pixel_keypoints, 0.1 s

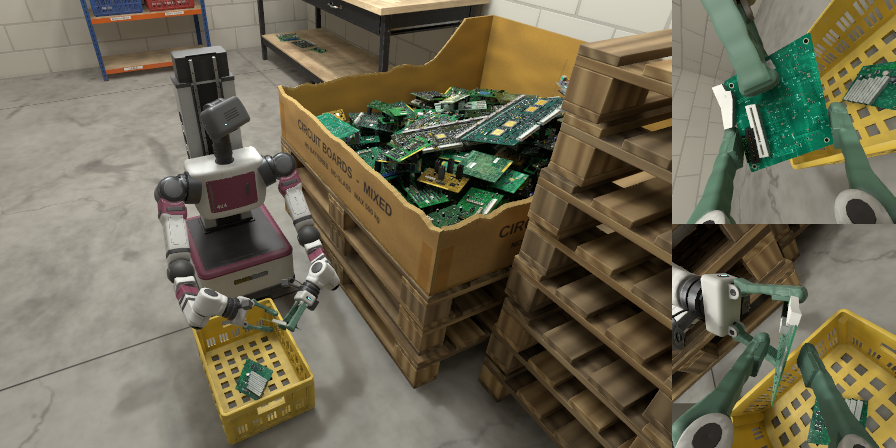R -207 305 1455, 84 36 40, -27 93 -27, 34. L -157 326 1476, -52 79 -33, -34 17 93, 95. Camera 1418, 0 -81 -59

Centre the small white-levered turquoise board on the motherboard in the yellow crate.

R399626499435638497433647503 L470604500446649496455651504
